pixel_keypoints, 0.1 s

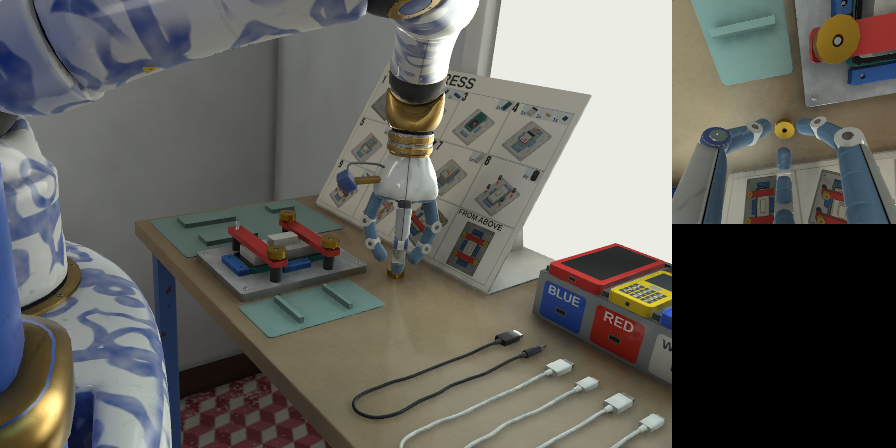R 86 45 837, -7 94 34, 10 -34 94, 35, tips 0 -25 147, 22 12 146, -22 13 146. Base. Camera 359, 6 -94 -35

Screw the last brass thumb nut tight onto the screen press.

R568435505559567507559547502i500500500m500500500 B500500500
